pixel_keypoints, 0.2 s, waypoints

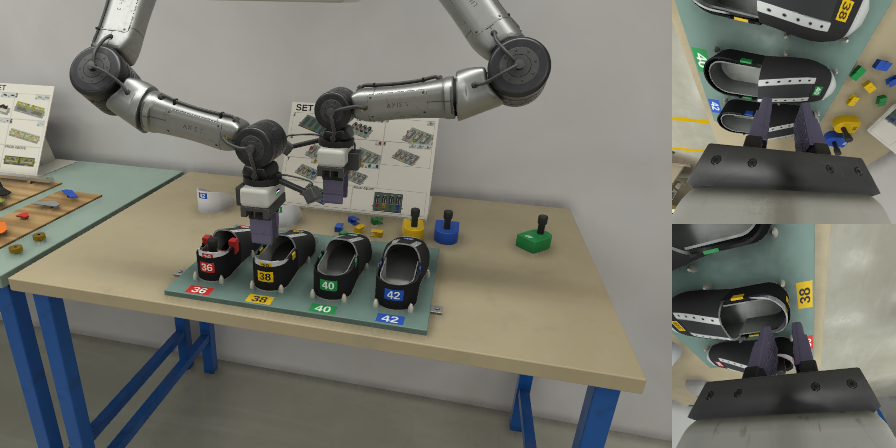R -133 18 980, -1 92 40, -23 38 -89, 22. L 0 -61 1060, -1 92 39, 24 -38 89, 30. Base. Camera 538, 2 -92 -39

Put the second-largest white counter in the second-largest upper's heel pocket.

R426417497433501497425515497 L500367500502448500496460500 B500500500
